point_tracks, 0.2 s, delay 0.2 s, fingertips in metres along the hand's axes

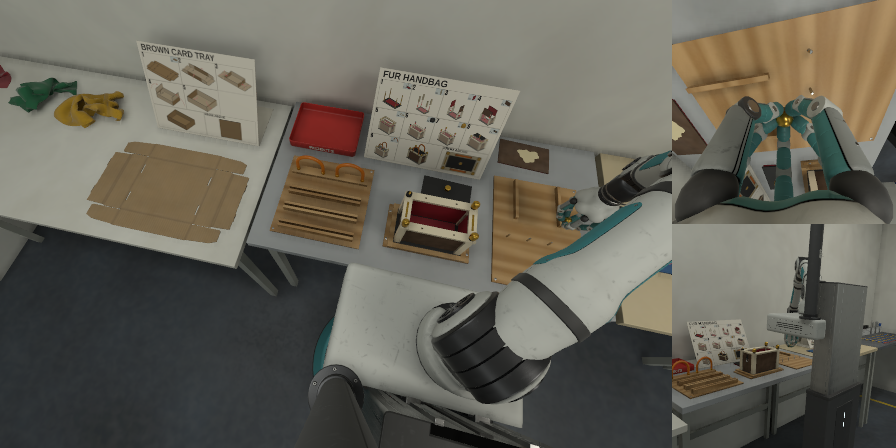R 699 -13 921, 0 39 92, -97 22 -9, 15, tips 0 -15 146, 16 -5 146, 9 13 146, -10 12 147, -14 -4 146. Base. Camera 938, 0 -39 -92
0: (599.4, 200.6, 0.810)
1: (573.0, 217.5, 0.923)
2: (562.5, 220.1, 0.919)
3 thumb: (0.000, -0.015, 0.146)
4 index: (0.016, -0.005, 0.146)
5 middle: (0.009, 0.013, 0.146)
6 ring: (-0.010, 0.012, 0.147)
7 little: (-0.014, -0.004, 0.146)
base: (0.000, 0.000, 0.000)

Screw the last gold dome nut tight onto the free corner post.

0: (568.4, 186.2, 0.774)
1: (541.9, 205.7, 0.886)
2: (536.6, 208.7, 0.882)
3 thumb: (0.000, 0.003, 0.135)
4 index: (-0.007, 0.004, 0.130)
5 middle: (-0.007, -0.009, 0.129)
6 ring: (0.007, -0.008, 0.129)
7 little: (0.011, 0.002, 0.129)
